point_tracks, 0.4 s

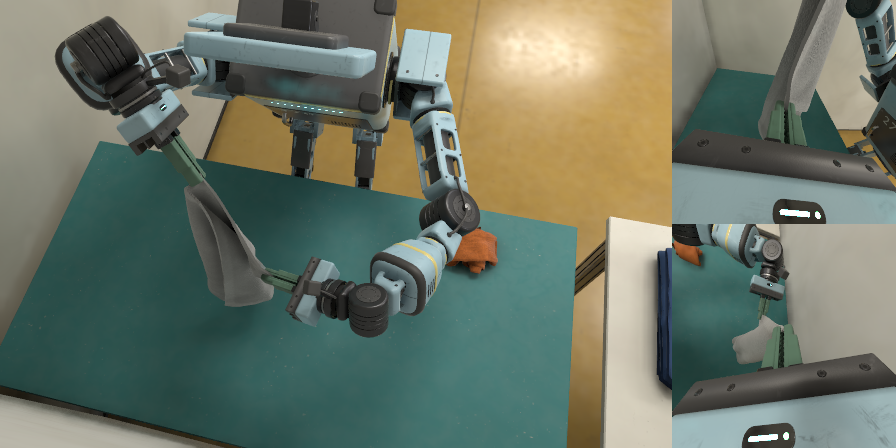R -214 -74 812, 49 77 40, -10 51 -86, 3. L -125 99 1014, -87 -23 43, 41 -83 37, 3. Base. Camera 2106, -4 -42 -91
0: (143.3, 106.0, 0.764)
1: (196.2, 171.0, 0.822)
2: (191.2, 177.7, 0.802)
10: (323.6, 294.1, 0.962)
11: (271.7, 270.3, 1.018)
12: (266.1, 280.8, 1.010)
base: (0.000, 0.000, 0.000)

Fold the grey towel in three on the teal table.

0: (142.6, 107.9, 0.766)
1: (194.4, 173.8, 0.821)
2: (189.5, 179.6, 0.804)
10: (325.8, 291.4, 0.956)
11: (272.3, 271.3, 1.012)
12: (267.7, 280.5, 1.004)
